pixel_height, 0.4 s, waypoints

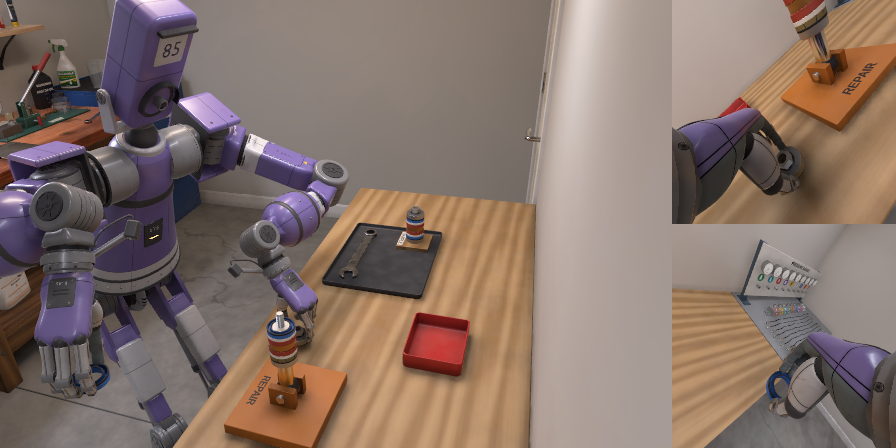R -351 498 566, 0 100 -1, 12 -1 -99, 42, tips 16 19 124, 21 75 125, 4 76 125, -12 71 122. L -113 750 958, 1 100 -1, -79 2 62, 28, tips 15 -17 124, 15 -76 126, 6 -45 63, -11 -43 56. Base. Camera 775, -2 45 89, 100 4 0

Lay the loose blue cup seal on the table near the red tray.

R090371276500500500485t501517497i499490498m500493499r500500500 L297334017500500500485t500485497i502515497m500500500r500499500 B500500500
